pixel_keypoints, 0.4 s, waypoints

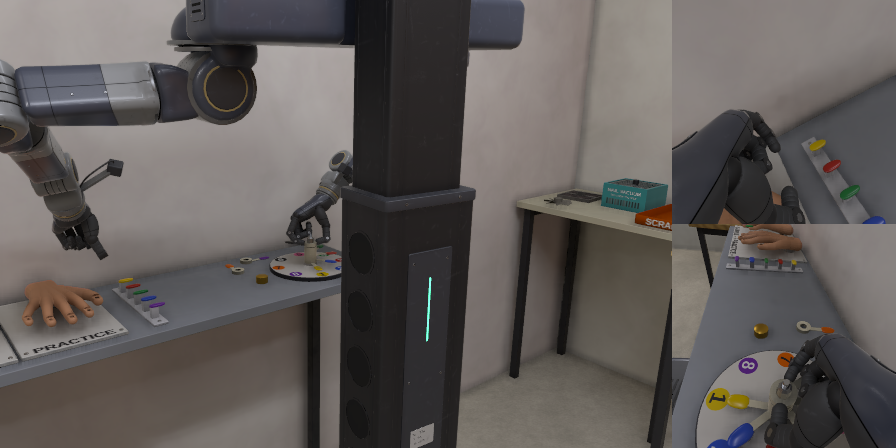R -63 56 1487, 10 97 -22, -98 5 -22, 14, tips 17 26 107, 18 66 108, 6 44 65, -10 42 57, -21 41 52. L -470 62 1218, 28 86 42, 54 22 -81, 25, tips 16 -19 106, 16 -75 108, 6 -43 74, -10 -40 66, -21 -40 59. Base. Camera 1213, 1 -97 -26

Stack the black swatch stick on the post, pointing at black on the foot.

R469464500477534499469534501t500502498i500495498m500500499r500500500l500500500 L239466500269549498264539502t500501500i500500500m500500500r500500500l500500500
